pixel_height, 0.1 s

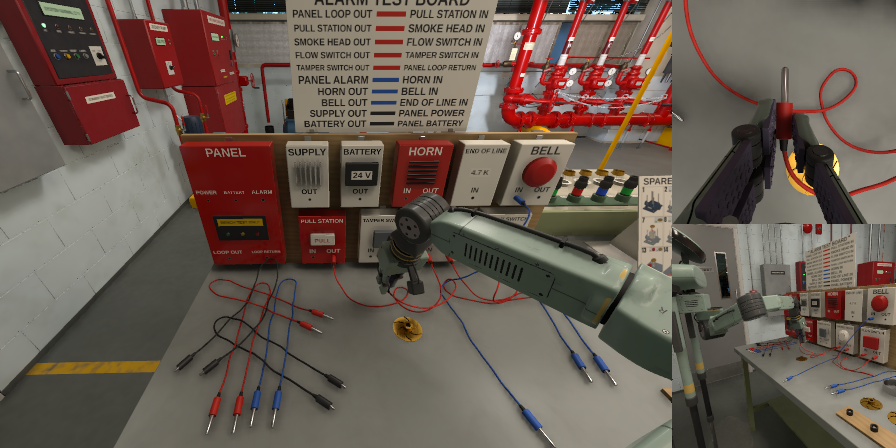R 122 464 482, -9 93 35, 97 1 23, 13. Base. Camera 568, 0 53 85, 100 0 0

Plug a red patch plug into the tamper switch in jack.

R377273083501519499487
